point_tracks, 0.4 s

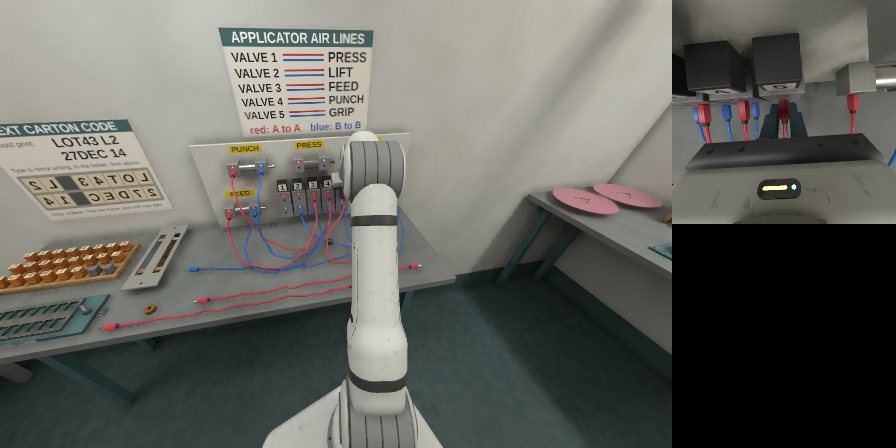R 31 -120 918, -9 44 89, 98 -12 16, 14. Base. Head -29 37. Camera 601, 0 -80 -60
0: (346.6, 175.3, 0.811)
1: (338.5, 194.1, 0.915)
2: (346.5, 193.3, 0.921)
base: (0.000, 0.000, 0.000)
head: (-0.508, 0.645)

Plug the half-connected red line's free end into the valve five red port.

0: (346.0, 174.4, 0.819)
1: (339.6, 192.6, 0.926)
2: (344.4, 192.1, 0.929)
